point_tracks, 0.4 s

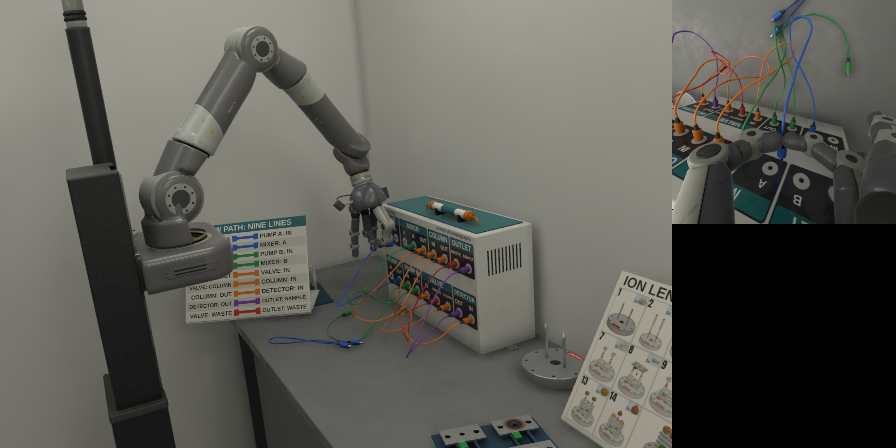R 125 59 1682, 30 95 -3, -39 16 91, 0, tips 0 -14 158, 30 111 167, 0 8 160, -30 111 167. Base. Camera 689, -11 -96 -25
0: (367.9, 202.7, 1.686)
1: (382.9, 244.5, 1.673)
2: (379.5, 245.4, 1.691)
3: (0.000, -0.014, 0.158)
4: (0.030, 0.111, 0.167)
5: (0.000, 0.008, 0.160)
6: (-0.030, 0.111, 0.167)
base: (0.000, 0.000, 0.000)

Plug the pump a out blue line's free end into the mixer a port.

0: (373.8, 205.8, 1.675)
1: (388.9, 247.8, 1.661)
2: (385.4, 248.8, 1.679)
3: (0.000, -0.011, 0.156)
4: (0.030, 0.104, 0.171)
5: (0.000, 0.004, 0.158)
6: (-0.030, 0.104, 0.171)
